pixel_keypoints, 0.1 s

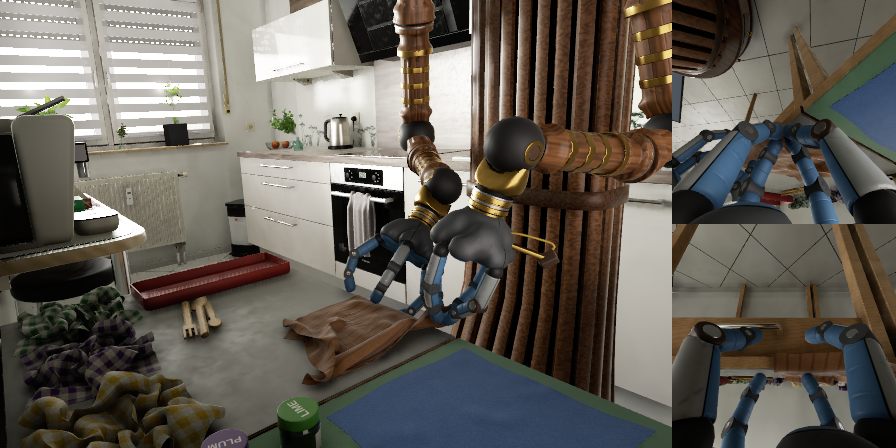R 79 148 913, -53 81 -24, -1 -29 -96, 88, tips 0 -54 178, 54 0 178, 0 53 179, -54 0 179. L 176 143 746, -28 91 31, 42 41 -81, 3, tips 0 11 177, 11 -2 177, 0 -11 177, -12 3 178. Base. Camera 1100, -5 -97 -22

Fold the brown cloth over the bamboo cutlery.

R563538490531619493534606486t500500500i500500500m500500500r500500500 L633532500609634503603625497t500492496i486502491m500515491r516498490 B500500500
